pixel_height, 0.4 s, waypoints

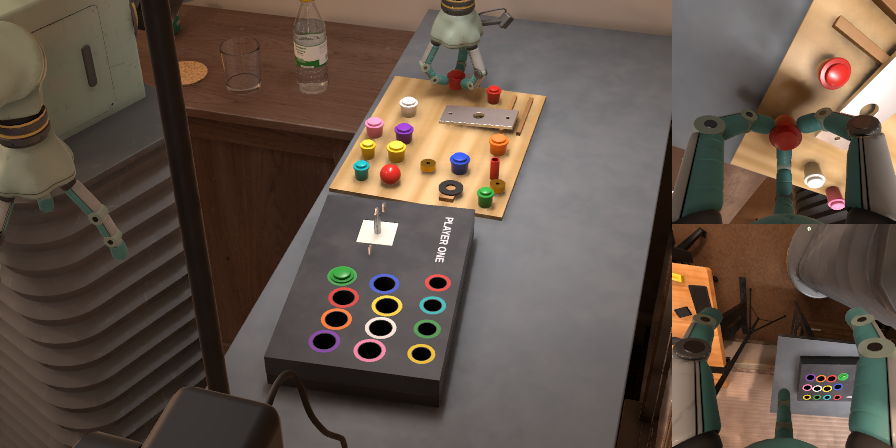R -364 747 944, 0 100 0, 67 0 74, 142, tips 0 -82 147, 71 41 147, -71 41 147. L 176 990 1680, 0 100 0, 64 0 -76, 27, tips 0 24 132, 17 -10 133, -18 -10 133. Base. Camera 1022, -3 61 79, 100 5 0

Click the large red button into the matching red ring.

R051241274 L441088078500507500483t500494497i491505494m509505495 B500500500
